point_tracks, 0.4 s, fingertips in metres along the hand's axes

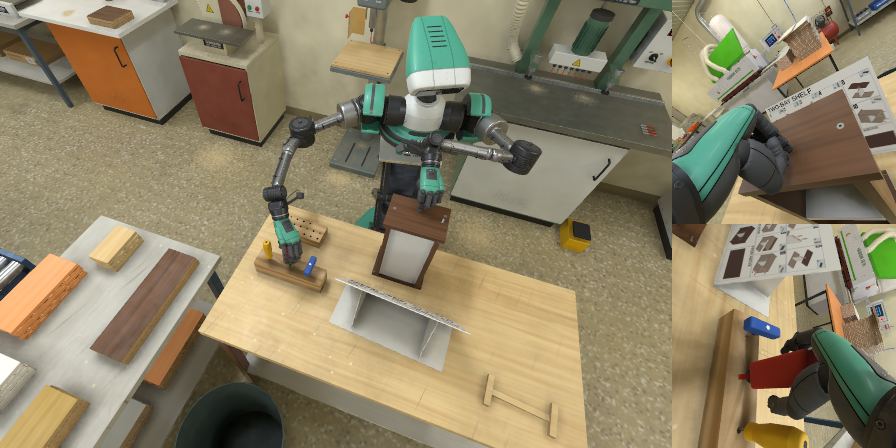R -173 101 1222, -24 75 62, 66 60 -46, 63, tips 12 10 124, 22 89 125, 4 88 125, -13 84 122, -27 88 109. L 279 -51 1125, -7 83 55, 5 -55 83, 0, tips 21 -44 80, 17 -51 125, 6 -43 74, -10 -40 66, -22 -39 60. Base. Camera 1209, 3 -60 -80
0: (292.5, 226.4, 1.147)
1: (280.2, 243.9, 1.241)
2: (293.9, 258.5, 1.203)
3 thumb: (0.012, 0.010, 0.124)
4 index: (0.022, 0.089, 0.125)
5 middle: (0.004, 0.088, 0.125)
6 ring: (-0.013, 0.084, 0.122)
7 little: (-0.027, 0.088, 0.109)
10: (427.4, 174.7, 1.058)
11: (418.9, 206.2, 1.133)
12: (419.8, 209.2, 1.116)
13 thumb: (0.021, -0.044, 0.080)
14 index: (0.017, -0.051, 0.125)
15 middle: (0.006, -0.043, 0.074)
16 ring: (-0.010, -0.040, 0.066)
17 little: (-0.022, -0.039, 0.060)
base: (0.000, 0.000, 0.000)

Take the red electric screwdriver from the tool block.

0: (292.4, 226.4, 1.151)
1: (279.1, 245.9, 1.237)
2: (295.1, 258.6, 1.205)
3 thumb: (0.015, 0.009, 0.124)
4 index: (0.021, 0.086, 0.125)
5 middle: (0.004, 0.086, 0.125)
6 ring: (-0.013, 0.086, 0.121)
10: (425.8, 181.2, 1.068)
11: (417.9, 211.3, 1.146)
12: (418.7, 214.6, 1.130)
13 thumb: (0.022, -0.045, 0.081)
14 index: (0.016, -0.058, 0.126)
17 little: (-0.023, -0.038, 0.060)
